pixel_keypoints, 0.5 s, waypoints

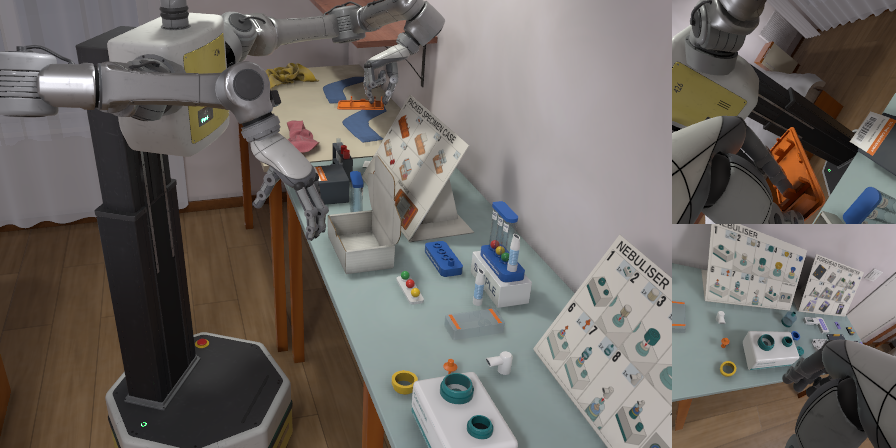R -82 -18 1238, -15 82 55, 84 40 -36, 104, tips 9 -10 133, 25 112 135, 6 113 135, -11 113 131. L 112 -334 1891, -7 98 21, 100 7 1, 9, tips 16 -32 134, 18 -66 135, 7 -48 68, -11 -46 61. Base. Camera 965, 0 -88 -48

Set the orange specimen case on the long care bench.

R461393500424462500482504500t500500500i500500500m500500500r500500500 L535252470530323471523321474t504482495i502516495m500500500r500501500 B500500499
